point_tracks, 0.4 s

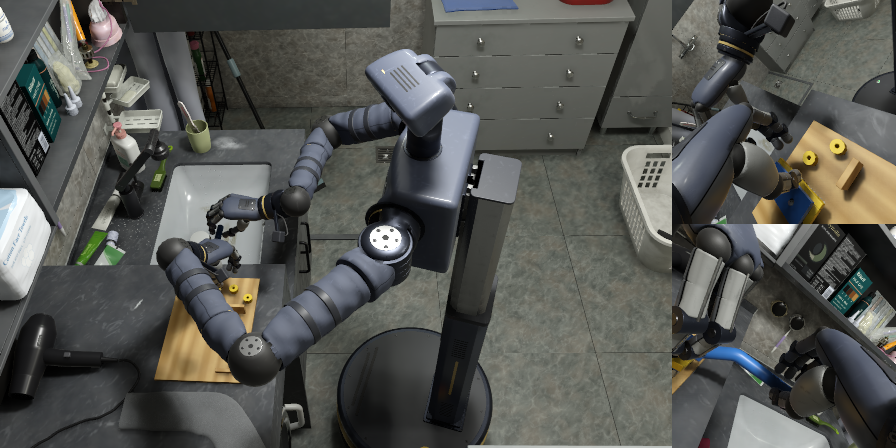R -291 18 1605, -54 51 66, -84 -38 -39, 18, tips 15 30 124, 21 63 125, 4 63 125, -13 63 121, -27 66 109. L -260 121 1513, 3 63 78, -49 68 -54, 34, tips 15 -22 125, 24 -71 125, 6 -71 126, -10 -40 66, -22 -39 59. Base. Camera 2323, -3 -64 -77
0: (240.4, 204.8, 1.526)
1: (225.8, 233.2, 1.613)
2: (212.2, 227.5, 1.598)
3: (0.015, 0.030, 0.124)
4: (0.021, 0.063, 0.125)
5: (0.004, 0.063, 0.125)
6: (-0.013, 0.063, 0.121)
7: (-0.027, 0.066, 0.109)
10: (216.1, 243.5, 1.420)
11: (218.2, 282.6, 1.499)
12: (231.4, 266.1, 1.527)
13: (0.015, -0.022, 0.125)
14: (0.024, -0.071, 0.125)
15: (0.006, -0.071, 0.126)
16: (-0.010, -0.040, 0.066)
17: (-0.022, -0.039, 0.059)
base: (0.000, 0.000, 0.000)

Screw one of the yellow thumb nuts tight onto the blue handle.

0: (241.2, 203.9, 1.523)
1: (225.3, 231.8, 1.609)
2: (214.4, 227.3, 1.597)
3: (0.015, 0.034, 0.124)
4: (0.021, 0.059, 0.125)
5: (0.004, 0.058, 0.125)
6: (-0.013, 0.059, 0.121)
7: (-0.027, 0.061, 0.109)
10: (220.2, 243.7, 1.420)
11: (224.7, 283.9, 1.496)
12: (233.0, 265.8, 1.529)
14: (0.023, -0.072, 0.125)
17: (-0.021, -0.040, 0.059)
